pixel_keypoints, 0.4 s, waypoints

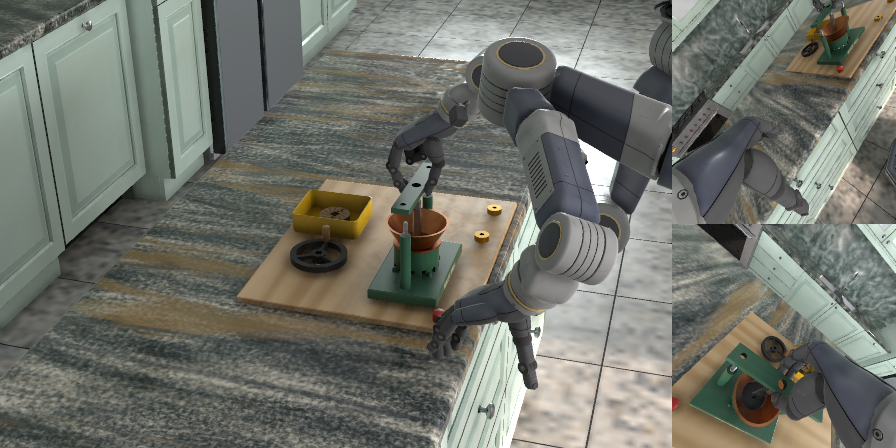R 135 -65 1797, 3 88 47, -95 -12 29, 24, tips 15 28 124, 23 68 125, 5 67 125, -10 43 56, -22 42 51. L 191 170 1326, 3 88 47, 73 30 -61, 96, tips 15 12 123, 21 -105 124, 4 -106 125, -13 -107 122, -28 -104 102. Base. Camera 1865, -3 -88 -47

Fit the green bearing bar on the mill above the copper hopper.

R580350498589448502571445500t503528490i499486496m500484493r501499500l501500500 L656579500691730500615677500t500500500i500500500 B500500500
